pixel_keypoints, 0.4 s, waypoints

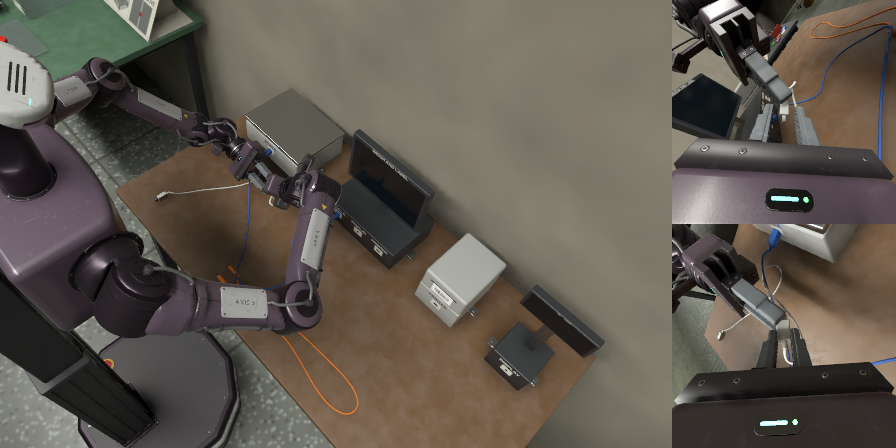R -169 -85 1392, -46 -3 89, 82 38 43, 17. L -184 -105 1414, 65 73 -21, -57 65 51, 28. Base. Camera 2069, 8 -53 -85

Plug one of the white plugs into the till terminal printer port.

R453450500434450503440454498 L405394501427451502437430499 B500500500
